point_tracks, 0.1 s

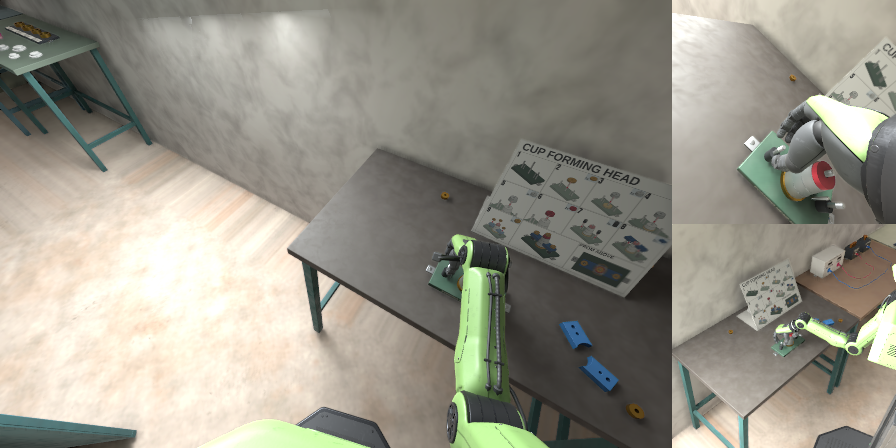R 309 109 785, 0 62 78, 32 -74 59, 29, tips 15 25 125, 24 68 125, 6 69 126, -10 40 66. Base. Camera 752, 0 -62 -78
0: (464.7, 237.2, 0.691)
1: (448.4, 270.8, 0.770)
2: (450.0, 255.8, 0.799)
3: (0.015, 0.025, 0.125)
4: (0.024, 0.068, 0.125)
5: (0.006, 0.069, 0.126)
6: (-0.010, 0.040, 0.066)
base: (0.000, 0.000, 0.000)

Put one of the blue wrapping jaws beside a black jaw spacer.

0: (471.0, 226.8, 0.659)
1: (453.3, 263.0, 0.738)
2: (454.8, 247.6, 0.767)
5: (0.006, 0.070, 0.126)
